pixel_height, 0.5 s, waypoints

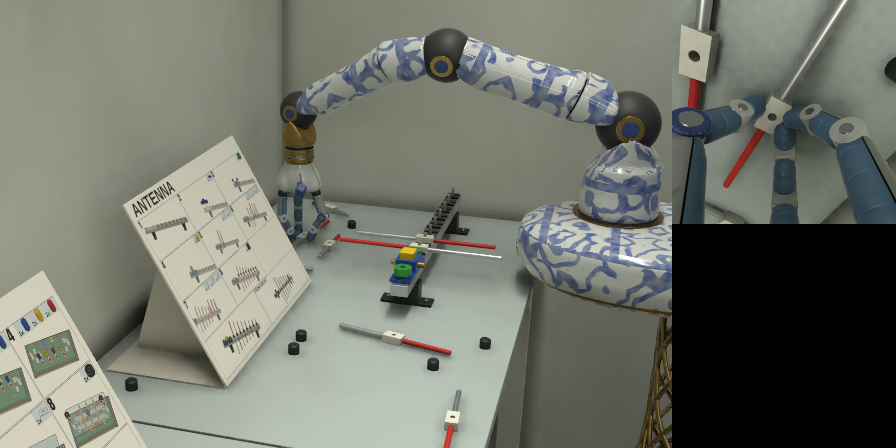R -62 695 1953, 1 100 0, -90 1 43, 10, tips 0 -25 147, 6 5 146, -6 5 146. Base. Camera 713, 1 33 94, 100 -2 0

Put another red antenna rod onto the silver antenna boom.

R320200093500450501497t500518492i482488487m518489486 B500500500
